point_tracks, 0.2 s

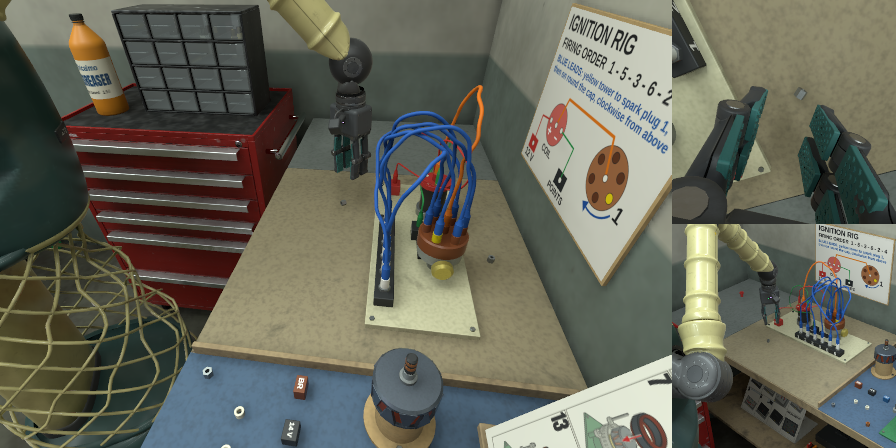R 36 -139 834, 3 79 61, -70 -42 57, 39. Base. Camera 520, -1 -79 -61
0: (349.8, 115.8, 0.761)
1: (359.2, 168.9, 0.817)
2: (341.1, 160.9, 0.851)
base: (0.000, 0.000, 0.000)

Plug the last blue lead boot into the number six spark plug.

0: (350.5, 124.3, 0.787)
1: (357.5, 176.1, 0.840)
2: (342.7, 166.8, 0.879)
